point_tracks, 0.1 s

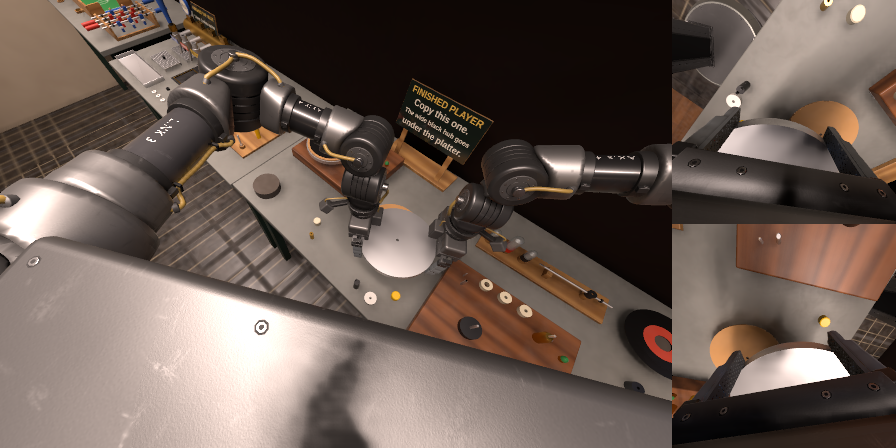R 250 66 627, -9 47 88, -26 84 -48, 110. L 71 25 651, 8 51 85, 25 -84 48, 110. Base. Camera 753, 0 -49 -87
0: (456.1, 227.2, 0.522)
1: (433.6, 227.1, 0.658)
2: (429.9, 272.0, 0.596)
10: (362.2, 206.8, 0.548)
11: (365.9, 212.4, 0.682)
12: (356.5, 254.3, 0.619)
base: (0.000, 0.000, 0.000)

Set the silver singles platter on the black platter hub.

0: (453.3, 225.8, 0.520)
1: (429.5, 225.4, 0.657)
2: (425.9, 270.5, 0.595)
10: (364.3, 206.6, 0.545)
11: (369.4, 212.6, 0.677)
12: (359.8, 254.7, 0.615)
base: (0.000, 0.000, -0.110)
